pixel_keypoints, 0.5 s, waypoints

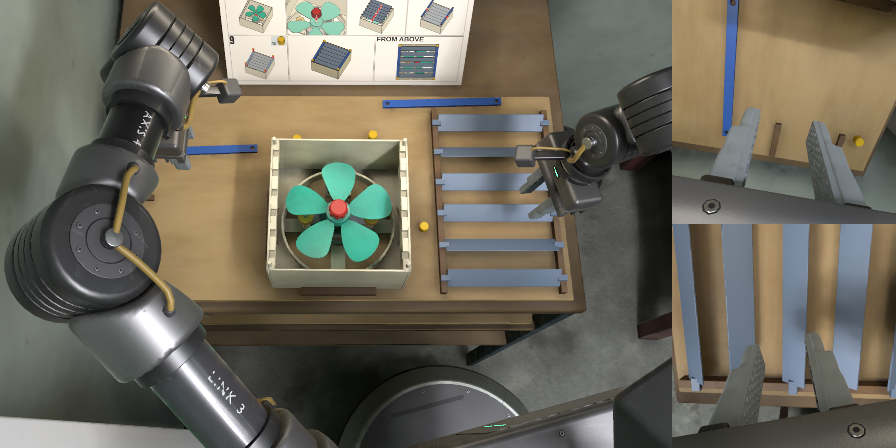R 304 -37 1005, -22 36 90, -23 -92 31, 32. L -216 -108 927, -1 31 95, -3 95 -31, 37. Base. Camera 1045, 1 -31 -95

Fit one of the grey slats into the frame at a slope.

R732411529691484523687440526 L321321499341408500343357498 B500500500
